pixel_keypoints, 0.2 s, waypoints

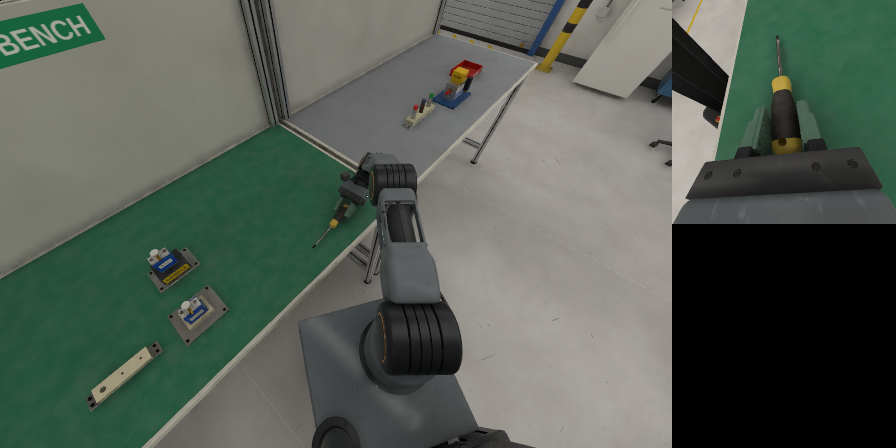R 24 -45 895, -52 85 1, -80 -49 34, 33. Base. Camera 737, 0 -57 -82

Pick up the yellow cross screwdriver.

R523435495508480502504476489 B500500500
